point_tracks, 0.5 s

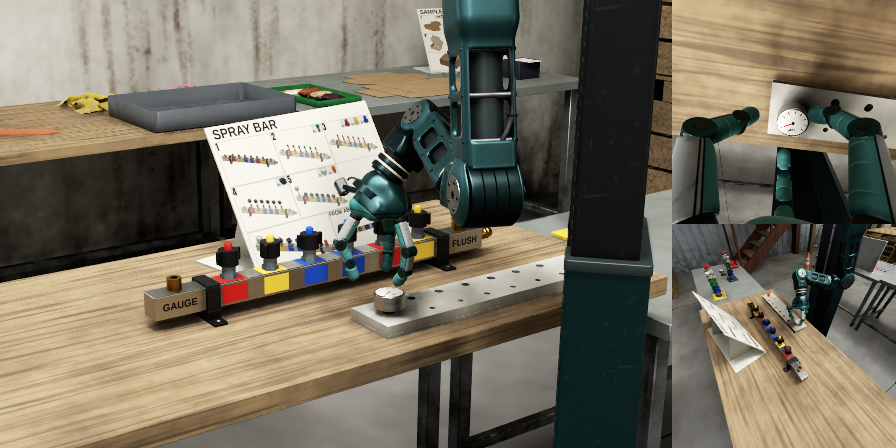R 69 74 1705, -1 96 28, 97 -5 22, 66, tips 0 -42 152, 36 21 152, -35 20 153. Base. Camera 647, 0 -96 -28
0: (380.2, 196.5, 1.671)
1: (352.3, 270.9, 1.696)
2: (404.3, 267.6, 1.714)
3: (0.000, -0.042, 0.152)
4: (0.036, 0.021, 0.152)
5: (-0.035, 0.020, 0.153)
base: (0.000, 0.000, 0.000)

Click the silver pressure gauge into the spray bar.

0: (388.8, 200.7, 1.676)
1: (361.4, 275.0, 1.702)
2: (413.8, 271.4, 1.718)
4: (0.036, 0.020, 0.152)
5: (-0.036, 0.020, 0.152)
